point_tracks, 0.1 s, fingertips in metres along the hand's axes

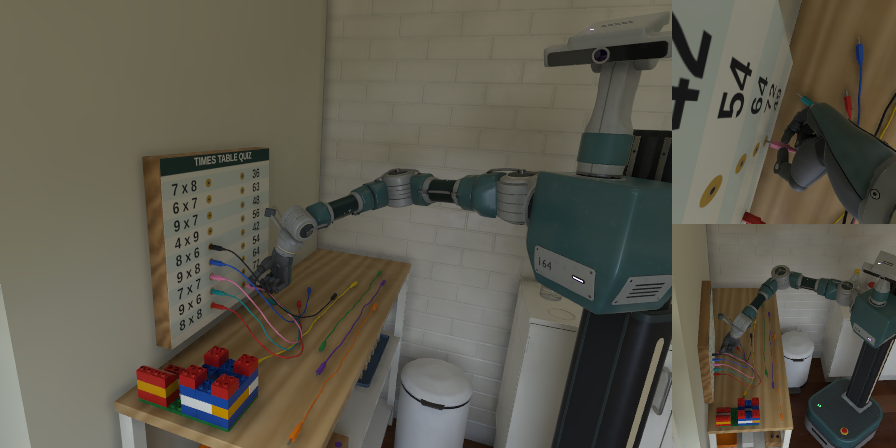R -221 171 1013, -71 65 -25, 18 52 83, 1, tips 17 35 107, 19 56 108, 7 45 65, -10 42 58, -21 41 52. Base. Camera 511, 5 -96 -26
0: (284.7, 257.4, 1.043)
1: (249.1, 286.9, 1.004)
2: (252.0, 289.9, 1.022)
3 thumb: (0.017, 0.035, 0.107)
4 index: (0.019, 0.056, 0.108)
5 middle: (0.007, 0.045, 0.065)
6 ring: (-0.010, 0.042, 0.058)
7 little: (-0.021, 0.041, 0.052)
base: (0.000, 0.000, 0.000)

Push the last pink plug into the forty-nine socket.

0: (283.3, 256.4, 1.044)
1: (247.6, 285.8, 1.005)
2: (250.5, 288.8, 1.022)
3 thumb: (0.021, 0.056, 0.094)
4 index: (0.023, 0.037, 0.094)
5 middle: (0.007, 0.045, 0.064)
6 ring: (-0.010, 0.043, 0.057)
